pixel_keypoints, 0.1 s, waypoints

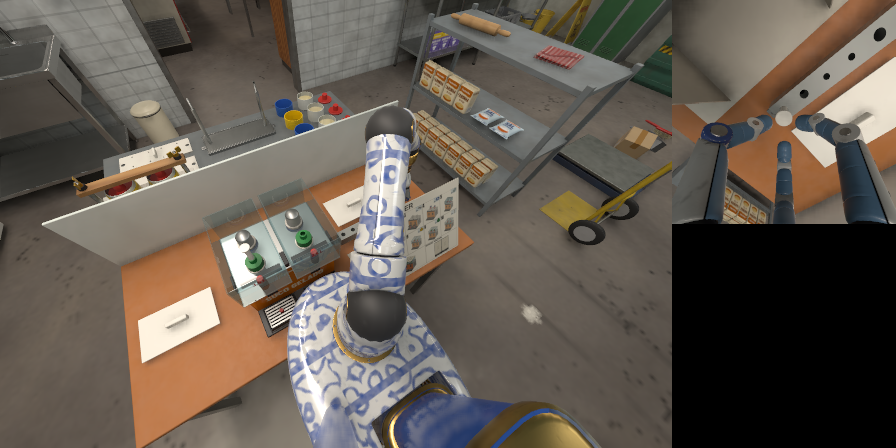R 229 -100 956, -2 62 78, -77 -51 39, 31, tips 0 -24 146, 20 12 146, -20 12 147. Base. Camera 878, 0 -55 -84

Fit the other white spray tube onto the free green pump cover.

R562427501560465504551458499t500500500i500499500m500500500 B500501500
